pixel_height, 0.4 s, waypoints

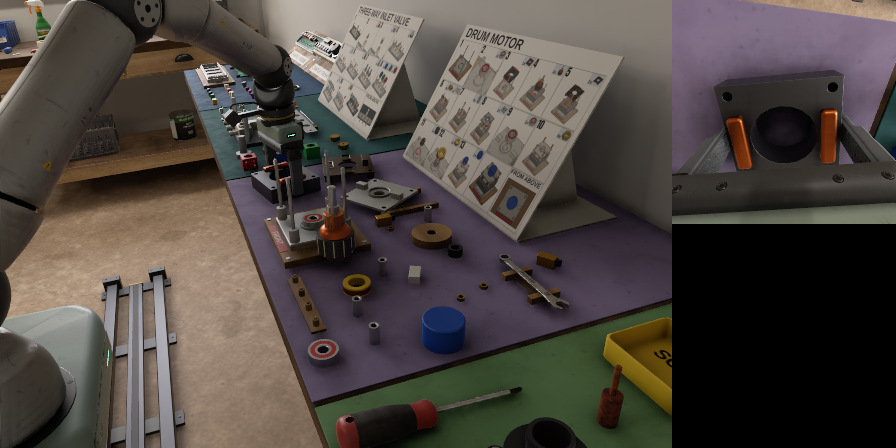R -131 422 1019, 0 100 0, -49 0 87, 104. Camera 442, -3 46 89, 100 7 0

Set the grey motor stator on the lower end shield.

R282155074500493500490
